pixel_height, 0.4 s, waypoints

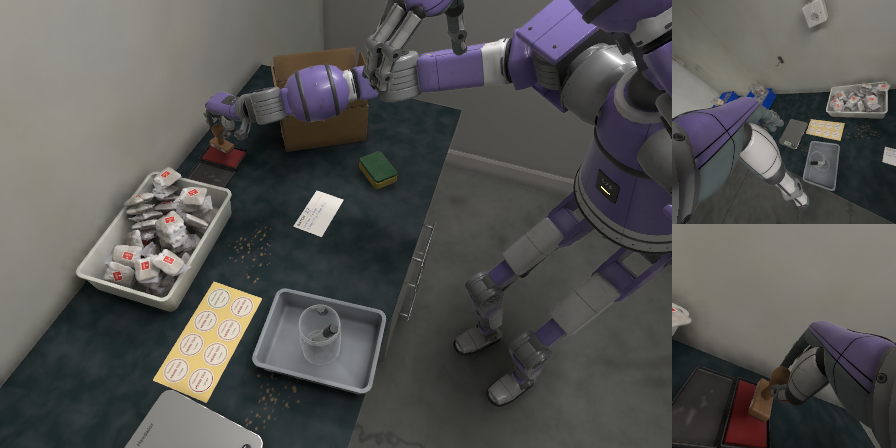R -306 796 907, -33 92 22, -77 -40 50, 14, tips 16 25 124, 16 65 125, 7 45 63, -10 43 56. L 91 314 477, 0 100 0, 90 0 43, 96, tips 15 12 123, 21 -106 124, 4 -106 125, -13 -107 122. Camera 901, -1 80 60, 100 1 0

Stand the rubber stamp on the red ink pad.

R217130099500500501486t502517495i502483495m500500501r500500500 L416057587
